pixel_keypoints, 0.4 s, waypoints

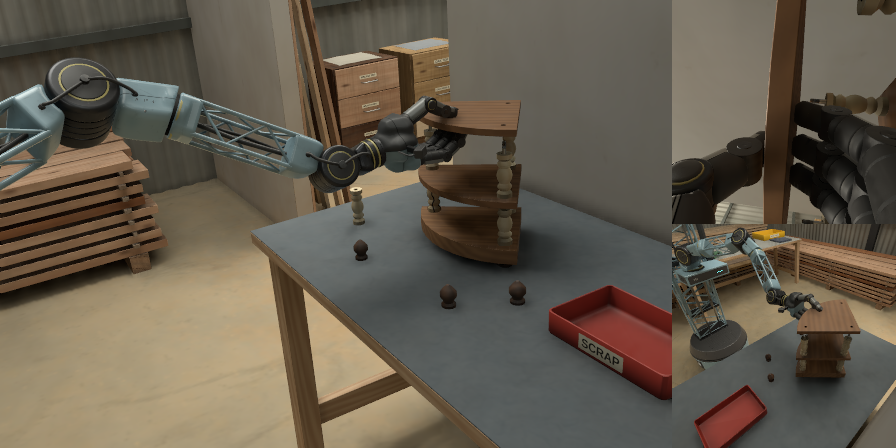R 231 -208 1428, 85 -38 36, 20 88 44, 9, tips 0 -17 176, 30 15 178, 0 15 178, -30 15 178. Base. Camera 684, -10 -91 -39

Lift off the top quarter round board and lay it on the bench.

R523412412575371415577386413t500522490i500489496m500489495r500488495 B500500500
